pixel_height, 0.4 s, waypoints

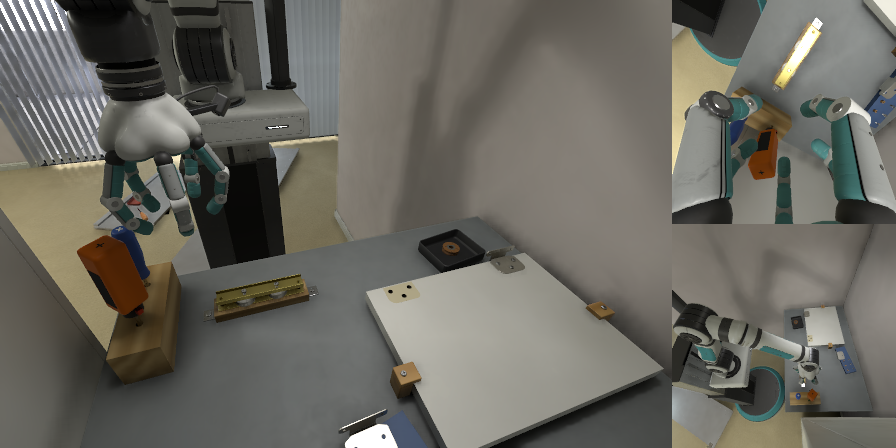R -213 241 358, 1 100 -1, -4 -1 -100, 79, tips 0 -53 147, 42 -14 147, 26 36 147, -26 36 147, -41 -13 147. Camera 493, 1 59 81, 100 -1 0

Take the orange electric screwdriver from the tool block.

R109220258501515500468t500519496i478507493m486481493r513481493l521506493
